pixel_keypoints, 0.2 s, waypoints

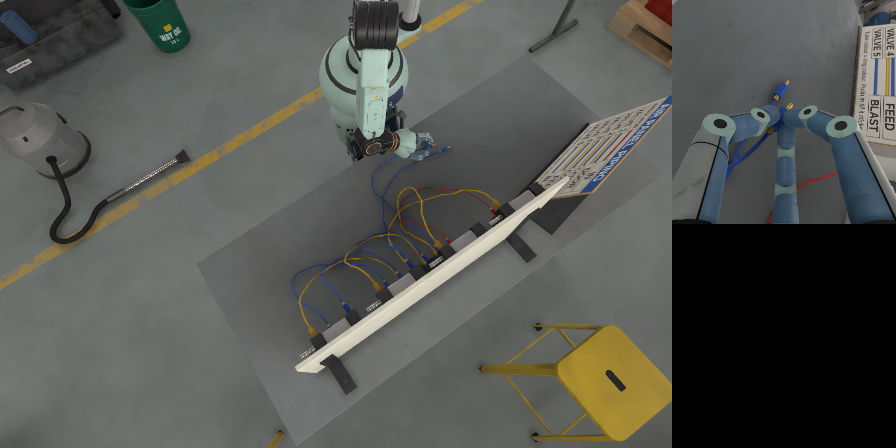R 305 -264 1331, 82 -4 57, 50 53 -68, 6, tips 0 -13 146, 7 4 144, -8 8 146. Base. Camera 2083, -8 -36 -93

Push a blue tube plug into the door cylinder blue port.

R564384503588383502591386507t500502499i500500500m503496498
